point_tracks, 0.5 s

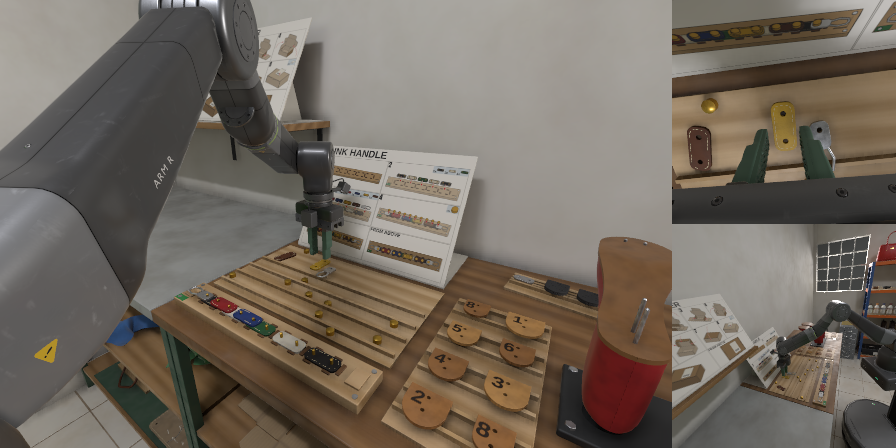R -39 67 792, 1 94 35, 79 21 -58, 30. Base. Camera 381, -1 -94 -35
0: (317.8, 203.3, 0.750)
1: (311.5, 248.0, 0.807)
2: (327.1, 253.2, 0.778)
base: (0.000, 0.000, 0.000)

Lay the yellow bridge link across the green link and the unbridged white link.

0: (317.5, 210.1, 0.755)
1: (311.4, 254.0, 0.812)
2: (326.8, 259.5, 0.783)
